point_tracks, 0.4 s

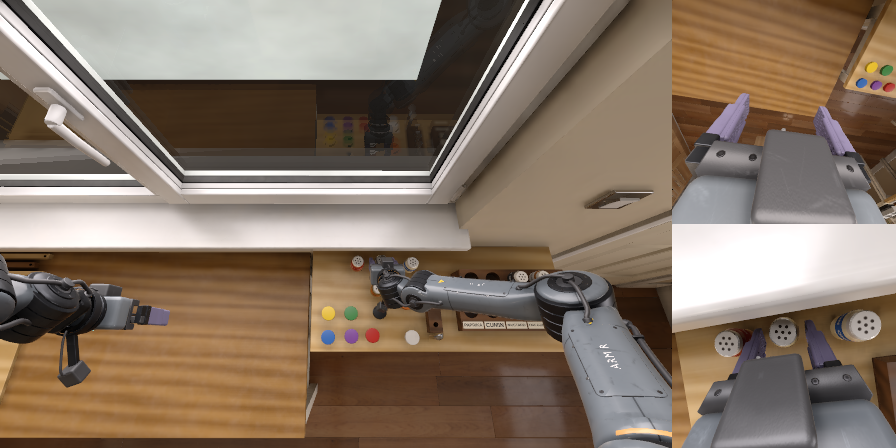R 147 124 947, 0 -21 98, 100 0 0, 57. L -388 182 573, 0 36 93, 100 0 0, 94. Base. Head 0 69. Camera 986, 0 -36 -93
0: (387.2, 276.4, 0.830)
1: (368.8, 261.8, 0.947)
2: (393.0, 261.8, 0.947)
10: (86.8, 311.5, 0.461)
11: (164.5, 316.7, 0.573)
12: (105.8, 316.6, 0.573)
base: (0.000, 0.000, 0.000)
head: (0.002, 1.200)

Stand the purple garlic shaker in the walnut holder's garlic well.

0: (386.6, 274.7, 0.845)
1: (372.8, 260.2, 0.962)
2: (388.0, 260.2, 0.962)
10: (86.7, 311.5, 0.461)
11: (164.6, 316.8, 0.573)
12: (105.8, 316.7, 0.573)
